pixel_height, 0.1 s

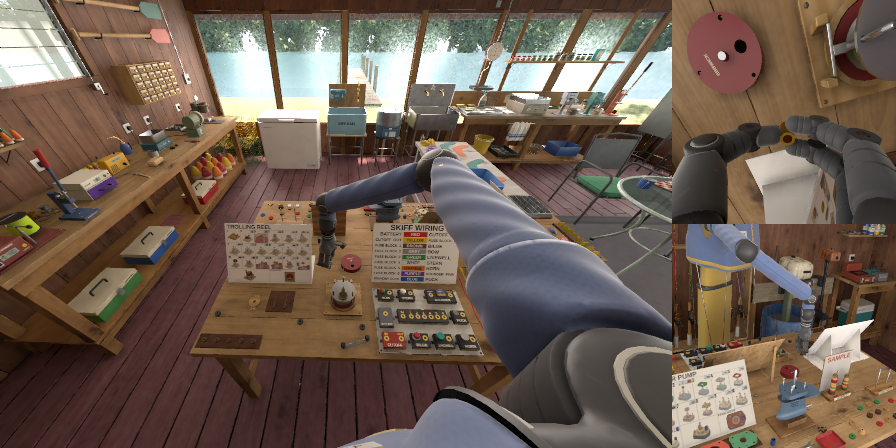R -37 864 747, 0 100 1, -38 1 -93, 3, tips 0 -14 158, 15 11 159, -15 12 160. Base. Camera 937, 0 64 77, 100 0 0

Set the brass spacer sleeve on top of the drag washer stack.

R331262129499490499497t500503498i500497499m500496498 B500500500
